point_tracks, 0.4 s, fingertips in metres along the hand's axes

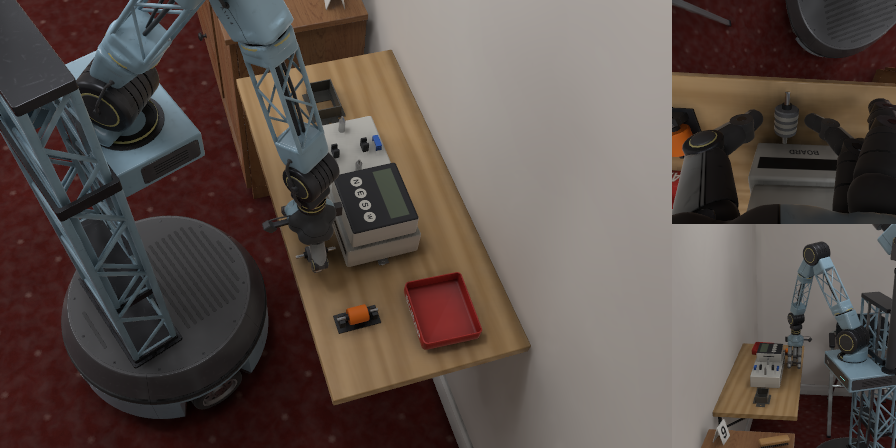R -54 56 1611, -2 54 84, -28 -81 51, 57, tips 0 -41 176, 30 113 166, 0 39 178, -30 113 166. Camera 2230, 3 -54 -84
0: (310.5, 218.5, 1.510)
1: (315.4, 262.8, 1.591)
2: (306.2, 234.0, 1.630)
3 thumb: (0.000, -0.041, 0.176)
4 index: (0.030, 0.113, 0.166)
5 middle: (0.000, 0.039, 0.178)
6 ring: (-0.030, 0.113, 0.166)

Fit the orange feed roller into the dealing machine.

0: (314.9, 223.4, 1.440)
1: (321.5, 270.2, 1.520)
2: (308.6, 238.5, 1.562)
3 thumb: (0.000, -0.043, 0.176)
4 index: (0.030, 0.124, 0.157)
5 middle: (0.000, 0.042, 0.178)
6 ring: (-0.030, 0.124, 0.157)
